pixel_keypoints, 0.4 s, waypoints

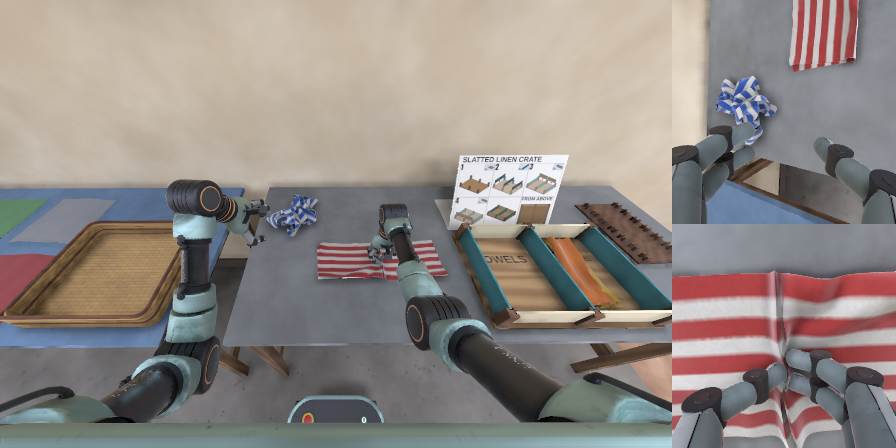R 166 130 840, -2 67 74, -100 1 -3, 0, tips 0 -6 138, 12 10 142, -12 10 142. L -211 4 649, 24 23 94, 0 97 -24, 52, tips 0 35 145, 12 -34 146, -12 -34 147. Base. Head 0 48. Camera 727, 0 -67 -74

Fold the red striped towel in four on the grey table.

R549520501546550501540550501t500498505i500499503m500500503 L399484500426521498428481501t500500500i500500500m500500500 B500500500
